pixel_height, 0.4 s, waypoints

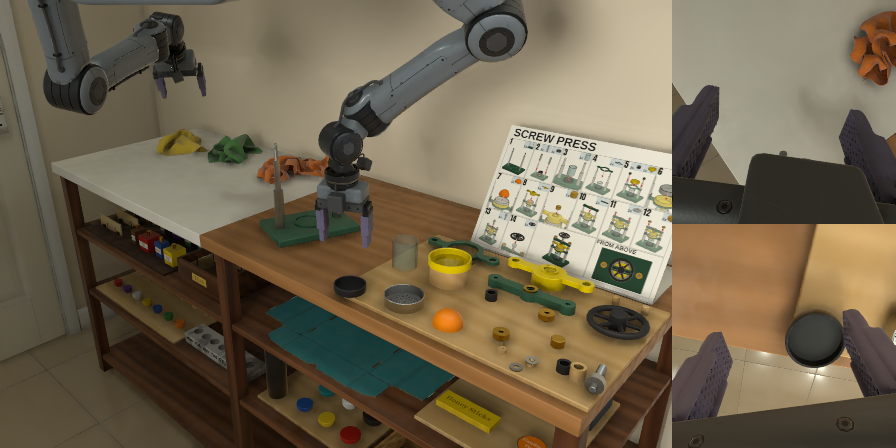R 10 538 1163, 3 100 9, 93 0 -37, 84. L -414 328 1654, -2 83 56, 100 -2 7, 94. Base. Camera 648, -1 40 92, 100 2 0

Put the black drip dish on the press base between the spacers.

R348271052490514504500 L183090320 B500500500
